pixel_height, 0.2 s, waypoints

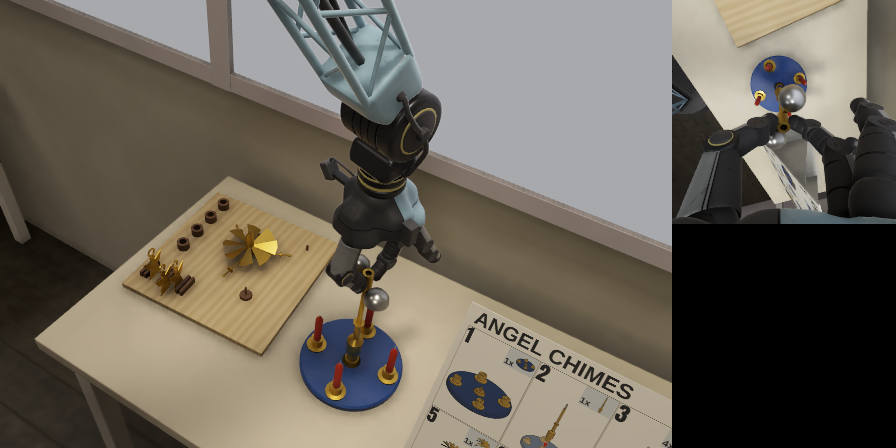R 102 615 536, 4 100 4, 77 -6 63, 10, tips 0 -19 175, 30 95 176, 0 14 178, -30 103 173. Camera 852, 6 70 72, 100 -9 0

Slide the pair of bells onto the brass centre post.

R367274235500500500490t500514494i500500500m500479491r500506496
